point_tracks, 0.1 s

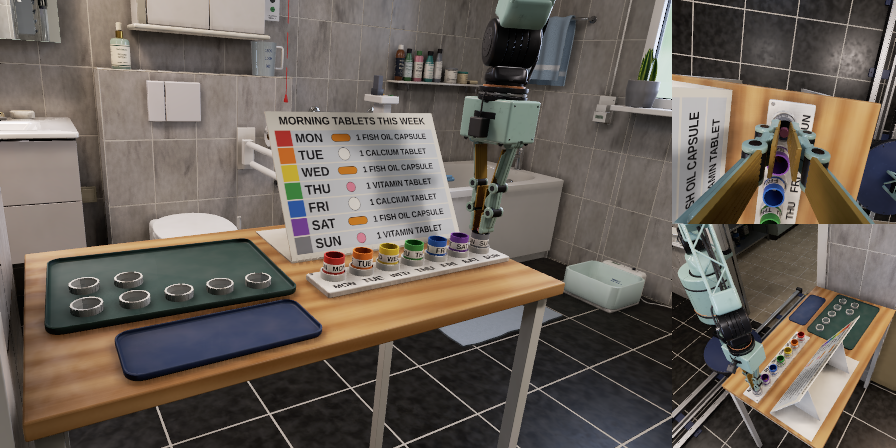R 298 -8 1006, -6 95 30, 51 29 -81, 13. Camera 356, 6 -95 -30
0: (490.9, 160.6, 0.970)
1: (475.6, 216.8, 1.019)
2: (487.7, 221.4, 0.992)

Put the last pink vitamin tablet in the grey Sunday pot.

0: (490.7, 161.0, 0.970)
1: (476.2, 217.2, 1.019)
2: (487.1, 221.4, 0.994)
